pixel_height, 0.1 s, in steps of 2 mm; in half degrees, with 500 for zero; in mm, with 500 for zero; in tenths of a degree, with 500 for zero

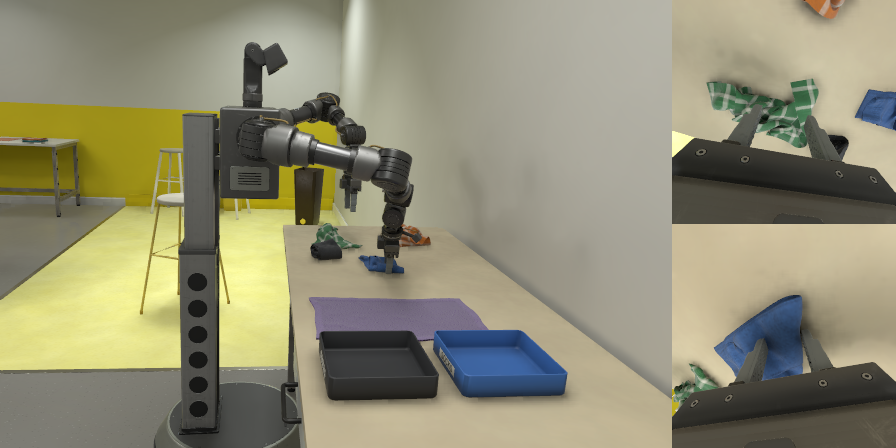R 204 541 1795, 0 94 34, 0 34 -94, 48. L 76 412 2151, 0 100 0, 31 0 -95, 60. Base. Camera 1385, 1 22 98, 100 -5 0

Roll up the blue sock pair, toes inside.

R387265421500500500492 L349206487 B500500500
